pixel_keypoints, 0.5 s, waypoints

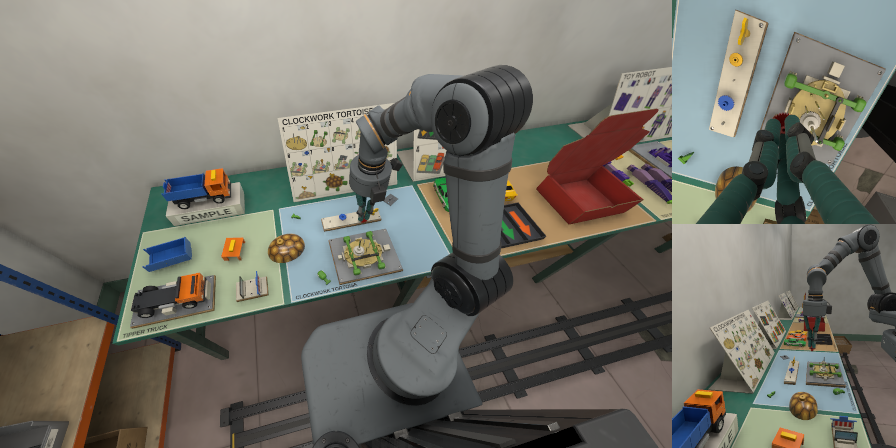R 82 -26 783, -1 57 82, 97 21 -14, 7. Base. Head -13 54. Camera 768, 0 -58 -81

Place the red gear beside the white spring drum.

R535487504528522501535524502 B500500500
